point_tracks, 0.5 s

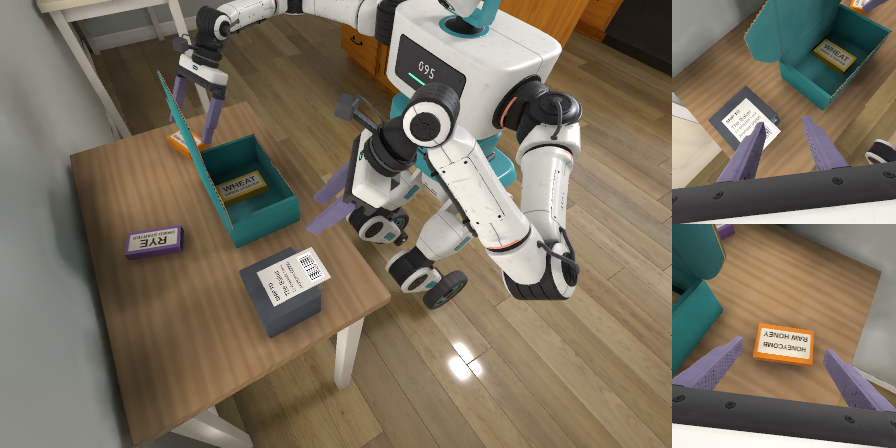R -384 -253 915, -38 84 39, -78 -51 36, 123. L -29 -21 603, -56 43 71, 15 -79 59, 56. Base. Camera 644, 2 -60 -80
0: (199.6, 81.6, 0.868)
1: (206.8, 138.6, 0.889)
2: (172.9, 116.2, 0.941)
10: (360.1, 174.7, 0.518)
11: (321.8, 194.8, 0.626)
12: (314.1, 228.6, 0.581)
base: (0.000, 0.000, 0.000)

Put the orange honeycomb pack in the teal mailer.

0: (196.3, 97.0, 0.884)
1: (203.3, 152.7, 0.905)
2: (170.2, 129.8, 0.956)
10: (360.0, 174.6, 0.518)
11: (321.7, 194.7, 0.626)
12: (314.0, 228.6, 0.580)
